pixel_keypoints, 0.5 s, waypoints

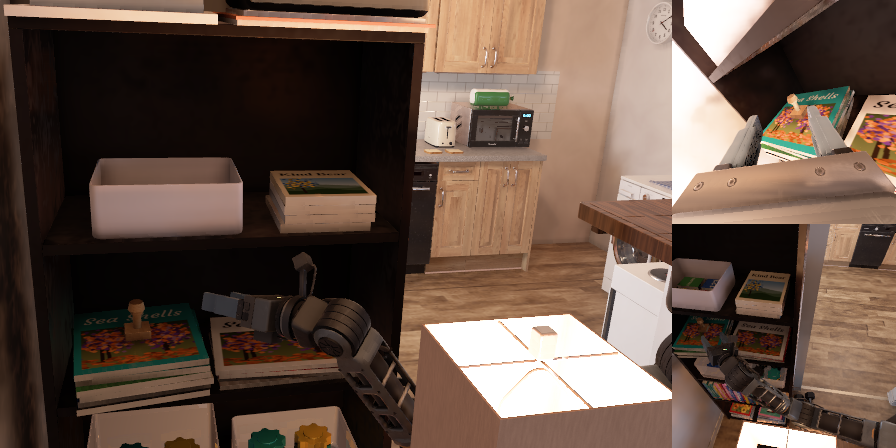R -185 128 1117, -87 -12 48, 47 9 88, 60. Camera 659, 5 -95 -30

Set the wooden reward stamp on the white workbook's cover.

R360645577294639586329617576
